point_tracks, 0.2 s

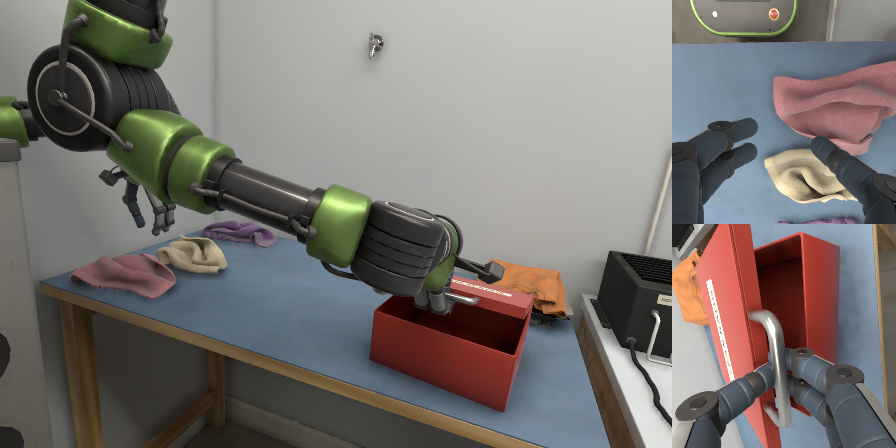R 152 108 588, 28 62 73, -44 76 -48, 0, tips 0 -8 142, 12 -4 144, -12 -4 144. L -381 -1 833, -1 93 37, -87 -19 45, 44, tips 0 31 146, 12 -30 146, -12 -30 147. Base. Camera 397, 7 -97 -25
0: (431.1, 249.9, 0.501)
1: (442.3, 291.8, 0.593)
2: (437.8, 303.5, 0.583)
3: (0.000, -0.008, 0.142)
4: (0.012, -0.004, 0.144)
5: (-0.012, -0.004, 0.144)
10: (139.7, 164.9, 0.789)
11: (139.1, 219.5, 0.848)
12: (159.7, 225.4, 0.819)
13: (0.000, 0.031, 0.146)
14: (0.012, -0.030, 0.146)
15: (-0.012, -0.030, 0.147)
base: (0.000, 0.000, 0.000)

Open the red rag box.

0: (439.0, 216.1, 0.503)
1: (448.6, 264.1, 0.595)
2: (444.2, 275.2, 0.585)
3: (0.000, 0.007, 0.134)
4: (0.012, -0.017, 0.137)
5: (-0.012, -0.017, 0.137)
10: (139.4, 164.8, 0.788)
11: (138.8, 219.4, 0.847)
12: (159.5, 225.4, 0.818)
14: (0.012, -0.029, 0.146)
